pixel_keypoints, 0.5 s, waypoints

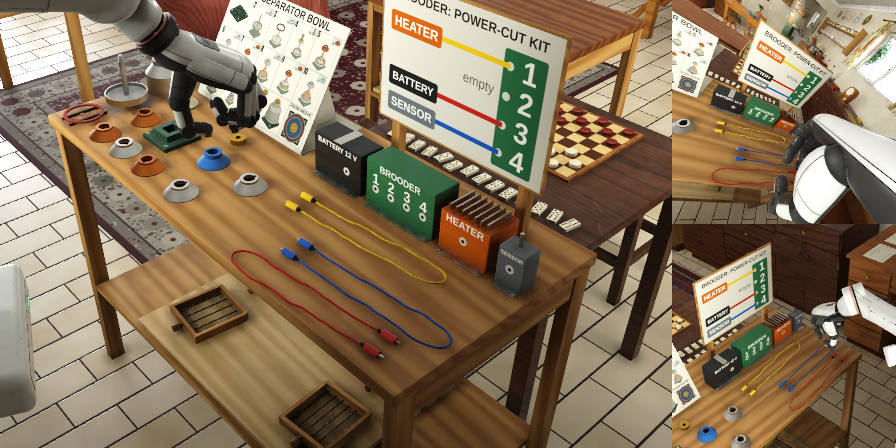R -178 -138 1252, 0 81 59, 94 -20 27, 11, tips 24 44 155, 25 90 157, 9 62 105, -14 57 94, -30 55 85. Base. Camera 951, 0 -81 -59

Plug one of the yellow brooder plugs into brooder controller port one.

R377261498376370499392365498t500500500i500500500m500500500r500500500l500500500 B530501500
